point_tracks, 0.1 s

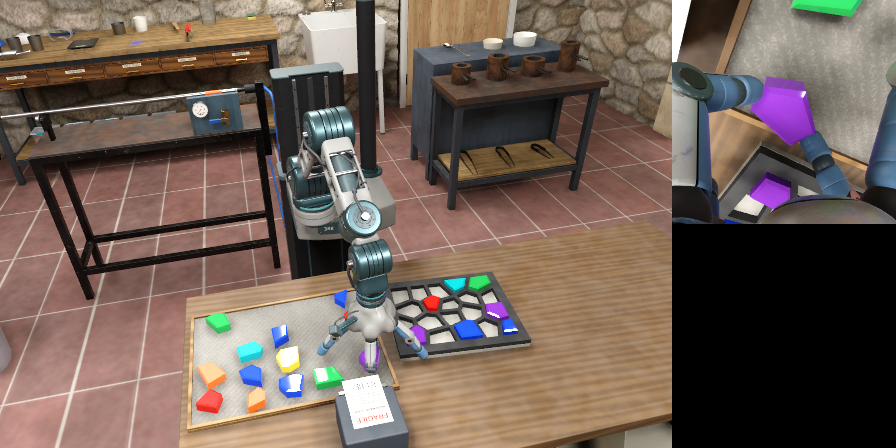R 80 286 1152, 5 83 55, 10 -55 83, 50, tips 0 -35 156, 111 0 149, 0 34 157, -111 0 149. Base. Camera 1729, -5 -83 -55
0: (370.2, 312.3, 1.086)
1: (370.5, 365.0, 1.123)
2: (371.7, 340.8, 1.182)
3: (0.000, -0.035, 0.156)
4: (0.111, 0.000, 0.149)
5: (0.000, 0.034, 0.157)
6: (-0.111, 0.000, 0.149)
base: (0.000, 0.000, 0.000)

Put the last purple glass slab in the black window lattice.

0: (379.9, 302.4, 1.081)
1: (377.4, 352.9, 1.125)
2: (382.8, 334.5, 1.169)
3: (0.000, -0.016, 0.149)
4: (0.104, 0.000, 0.153)
5: (0.000, 0.004, 0.143)
6: (-0.104, 0.000, 0.153)
